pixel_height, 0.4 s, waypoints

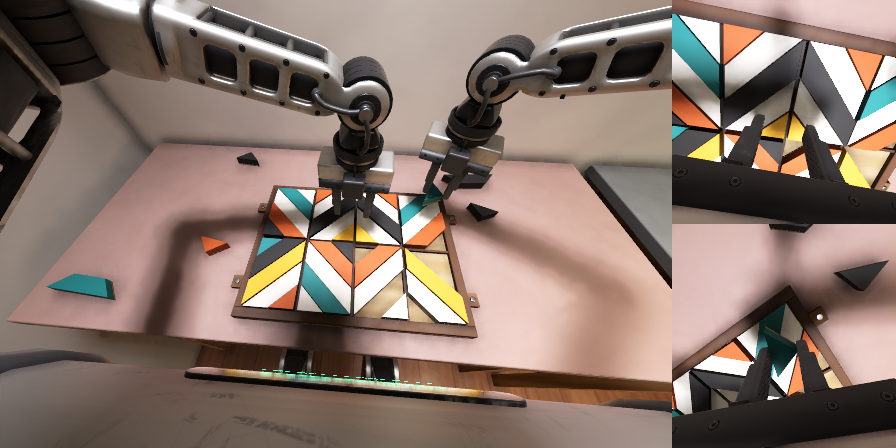R 204 327 315, 0 100 1, 90 0 -44, 29. L 31 335 271, 0 100 0, 99 0 -14, 45. Base. Head 4 55. Camera 415, 0 82 57, 100 0 0

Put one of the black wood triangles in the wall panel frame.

R450222084500409500490 L305177080500565500500 B500500500 E498496
